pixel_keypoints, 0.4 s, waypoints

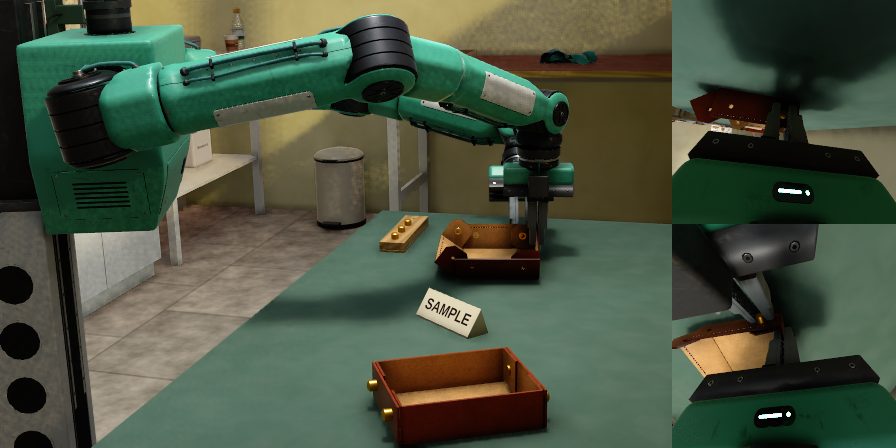R 332 21 1687, 3 96 26, 99 1 -17, 2. L 315 12 1732, -8 86 -51, 99 0 -16, 11. Base. Camera 503, -4 -96 -26

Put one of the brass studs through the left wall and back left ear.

R700412500694518500704518500 L683421499703509498665509501 B500500500
